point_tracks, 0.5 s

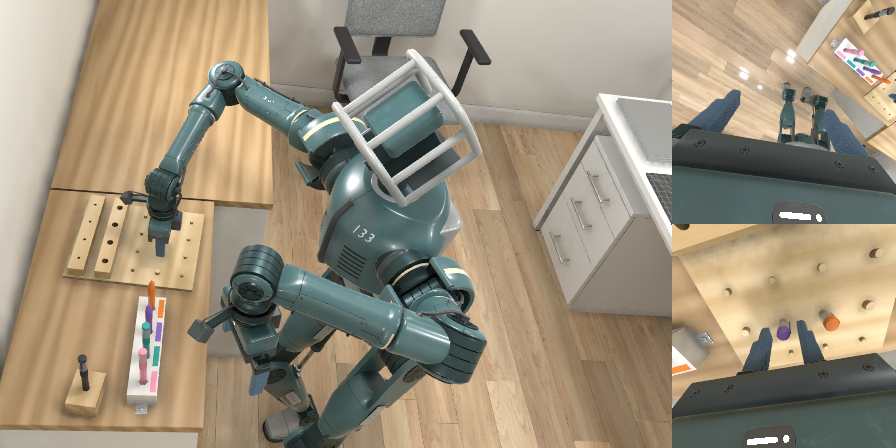R -422 51 1755, -18 67 72, 0 -74 68, 34. L -145 205 1126, -19 67 72, -42 -72 55, 110. Base. Camera 1428, 19 -67 -72
0: (161.2, 210.7, 1.668)
1: (159.1, 252.8, 1.737)
2: (162.8, 235.9, 1.773)
10: (249.4, 309.9, 1.039)
11: (227.5, 321.3, 1.162)
12: (256.4, 390.0, 1.090)
base: (0.000, 0.000, 0.000)

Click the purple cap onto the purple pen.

0: (161.3, 212.3, 1.672)
1: (158.6, 254.2, 1.740)
2: (162.3, 237.3, 1.777)
10: (249.5, 310.4, 1.040)
11: (227.6, 321.7, 1.163)
12: (256.5, 390.4, 1.091)
